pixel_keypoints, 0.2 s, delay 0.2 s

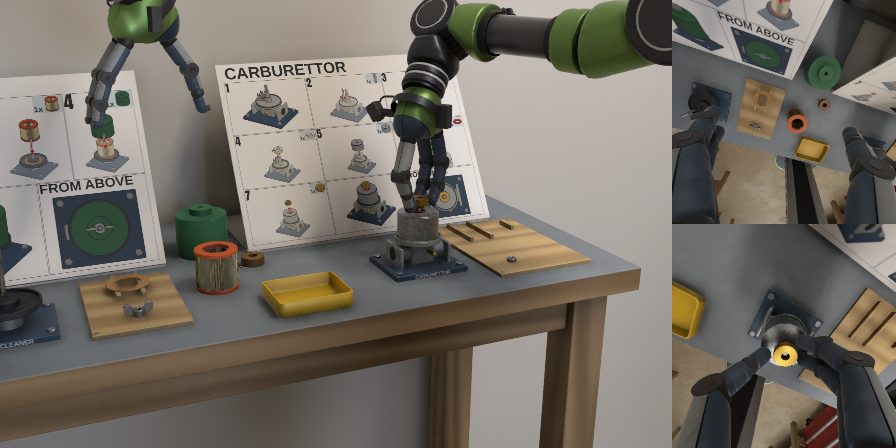R 115 -38 1152, 2 95 31, 55 -27 79, 28, tips 0 -23 145, 12 22 146, -12 22 146. L -244 -152 1079, -1 94 34, 82 -18 54, 126, tips 0 75 145, 12 -74 147, -12 -74 147. Base. Camera 423, -1 -95 -31

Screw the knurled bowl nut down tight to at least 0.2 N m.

R584325514575455516588445511t500499500i500500500m500501499 L308186500 B500500500
